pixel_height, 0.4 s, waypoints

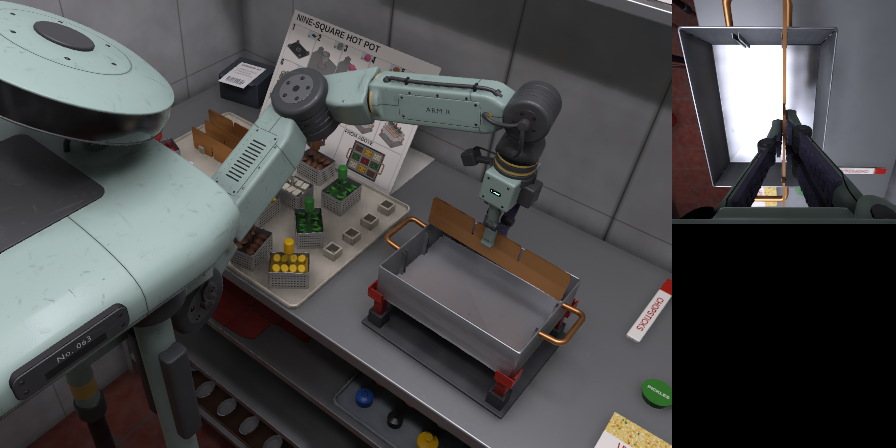R 288 734 806, -3 100 3, 66 0 75, 3. Base. Camera 945, 3 66 75, 100 -4 0

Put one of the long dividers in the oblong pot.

R490239203499500498497 B500500500
